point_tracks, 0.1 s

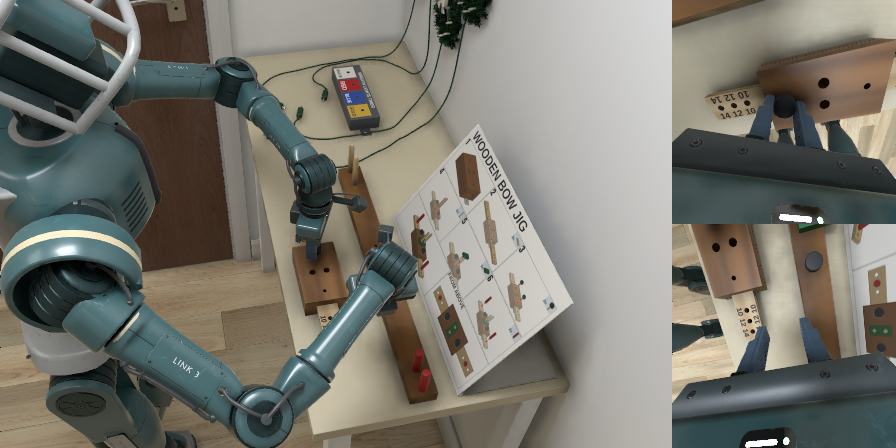R 68 142 1312, -10 37 92, 98 -14 16, 40. L -45 48 1466, -4 66 75, -23 72 -65, 25. Base. Camera 1185, 3 -67 -75
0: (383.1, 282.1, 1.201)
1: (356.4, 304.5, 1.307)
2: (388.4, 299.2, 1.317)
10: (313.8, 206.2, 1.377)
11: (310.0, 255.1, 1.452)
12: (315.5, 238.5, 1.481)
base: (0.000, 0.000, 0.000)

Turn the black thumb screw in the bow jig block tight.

0: (383.8, 282.6, 1.202)
1: (356.8, 304.8, 1.307)
2: (388.9, 299.6, 1.317)
10: (315.4, 206.8, 1.377)
11: (313.1, 251.3, 1.460)
12: (315.9, 244.1, 1.473)
